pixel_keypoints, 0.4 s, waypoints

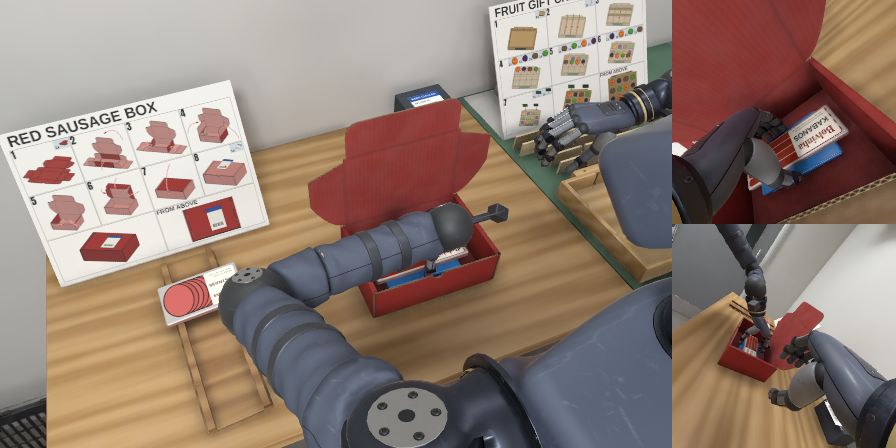R 399 -109 960, -46 66 60, -87 -21 -44, 50, tips 15 14 124, 21 79 125, 4 80 125, -13 80 122, -27 82 109. L 157 60 1022, 4 67 74, 33 69 -65, 69, tips 15 -5 125, 21 -89 125, 4 -89 125, -13 -89 122, -27 -90 109. Base. Camera 832, -4 -67 -74

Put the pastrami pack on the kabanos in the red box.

R771329500t500500500r500500500l500500500 L587447453594548451570490462t500509500i500491500m500491500r500490500l499492497 B500500500
